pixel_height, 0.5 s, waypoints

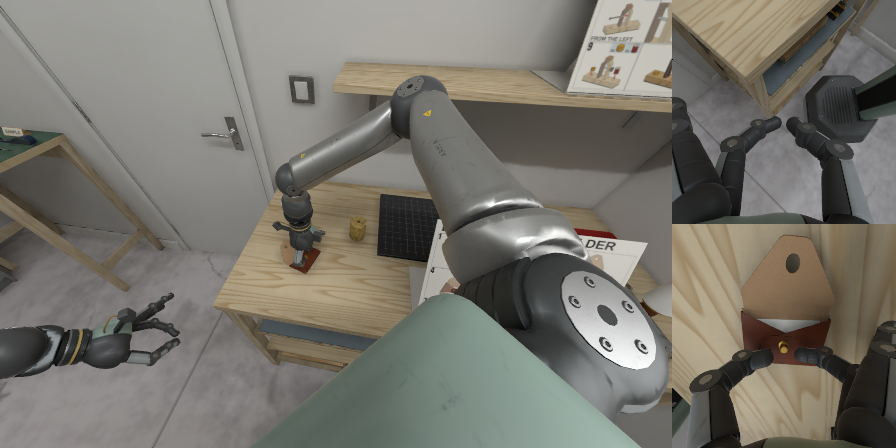R -95 611 422, 1 100 0, 29 0 96, 21, tips 0 -20 129, 23 101 131, 0 19 131, -23 102 129. L -394 583 165, 55 77 31, 48 1 -88, 5, tips 0 12 145, 23 -102 129, 0 -10 146, -23 -103 129. Base. Head -35 47. Camera 630, 0 73 68, 100 0 0

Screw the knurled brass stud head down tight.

R305258005500499500501t500500500i500502498m500500500r500500500 L171337048500500500501t500500500i500499500m500500500r500500500 B500500500
